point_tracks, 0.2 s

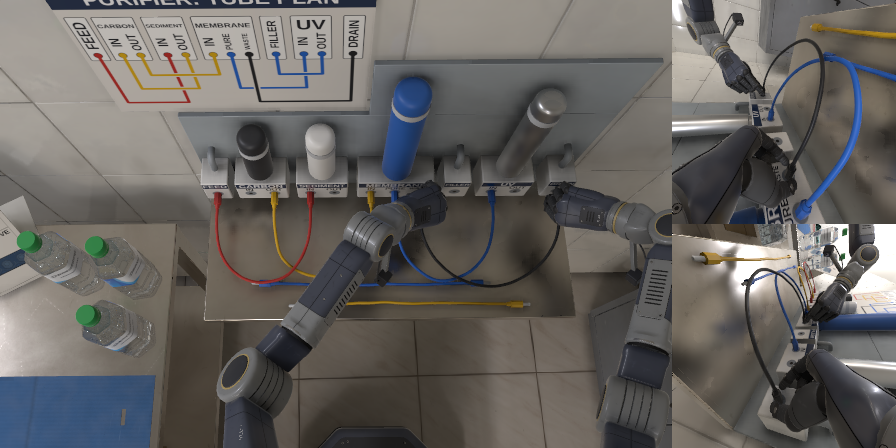R 443 -50 1185, -2 -41 91, -100 3 -1, 10, tips 17 30 124, 16 64 126, 7 44 65, -10 42 57, -22 41 52. L 167 -51 1187, -1 -40 91, -100 2 -1, 10, tips 14 -29 125, 16 -64 126, 7 -44 65, -10 -42 57, -22 -41 52. Base. Camera 1212, 0 -32 -95
0: (582.4, 222.3, 1.075)
1: (565.7, 197.6, 1.185)
2: (550.9, 198.0, 1.185)
3: (0.017, 0.030, 0.124)
4: (0.016, 0.064, 0.126)
5: (0.007, 0.044, 0.065)
6: (-0.010, 0.042, 0.057)
7: (-0.022, 0.041, 0.052)
10: (428.1, 221.5, 1.078)
11: (411.2, 197.3, 1.187)
12: (426.3, 197.1, 1.187)
13: (0.014, -0.029, 0.125)
14: (0.016, -0.064, 0.126)
15: (0.007, -0.044, 0.065)
16: (-0.010, -0.042, 0.057)
17: (-0.022, -0.041, 0.052)
base: (0.000, 0.000, 0.000)

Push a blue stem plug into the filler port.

0: (582.6, 226.5, 1.059)
1: (567.5, 201.4, 1.169)
2: (551.7, 201.2, 1.169)
3: (0.015, 0.028, 0.124)
4: (0.015, 0.065, 0.125)
5: (0.007, 0.044, 0.071)
6: (-0.010, 0.041, 0.063)
7: (-0.021, 0.040, 0.057)
10: (426.5, 225.4, 1.061)
11: (407.5, 200.9, 1.170)
12: (423.7, 200.1, 1.171)
13: (0.015, -0.027, 0.125)
14: (0.015, -0.066, 0.125)
15: (0.007, -0.044, 0.071)
16: (-0.010, -0.041, 0.063)
17: (-0.021, -0.040, 0.057)
